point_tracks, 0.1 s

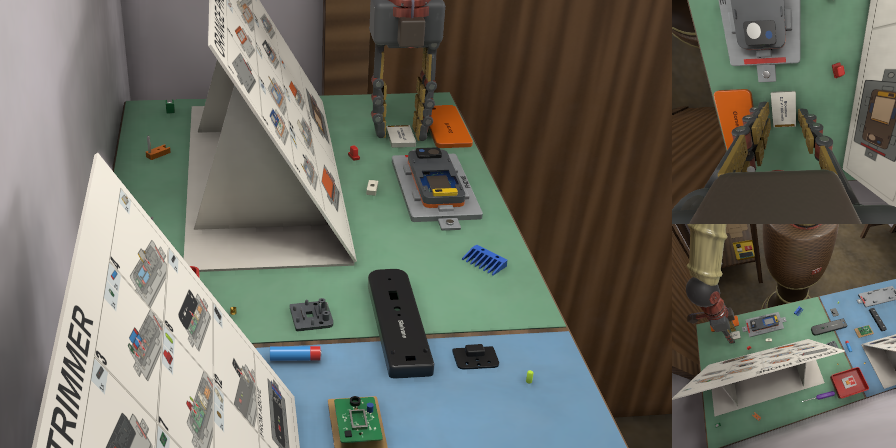R 90 -143 1345, -2 85 53, -99 4 -10, 42. Base. Camera 1418, 2 -85 -53
0: (404.5, 38.6, 1.281)
1: (421.7, 119.6, 1.348)
2: (377.6, 121.0, 1.342)
base: (0.000, 0.000, 0.000)

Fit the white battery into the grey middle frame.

0: (404.6, 38.6, 1.281)
1: (416.8, 119.8, 1.347)
2: (382.6, 120.8, 1.342)
